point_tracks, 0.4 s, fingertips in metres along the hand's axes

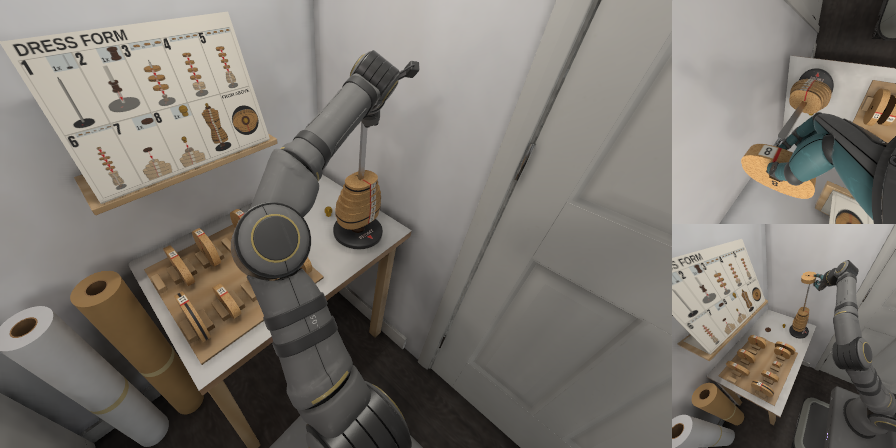R 72 -279 716, -4 -67 74, 6 74 67, 8, tips 12 25 104, 13 52 105, 6 38 53. Base. Camera 717, 0 -74 -67
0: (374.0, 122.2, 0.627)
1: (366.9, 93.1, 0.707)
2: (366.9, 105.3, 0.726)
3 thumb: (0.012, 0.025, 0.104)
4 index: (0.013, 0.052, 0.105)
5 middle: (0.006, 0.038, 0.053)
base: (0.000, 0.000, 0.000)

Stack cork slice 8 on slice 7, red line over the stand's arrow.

0: (380.0, 127.1, 0.638)
1: (375.1, 99.2, 0.720)
2: (374.4, 107.8, 0.733)
3 thumb: (0.014, 0.038, 0.101)
4 index: (0.015, 0.040, 0.101)
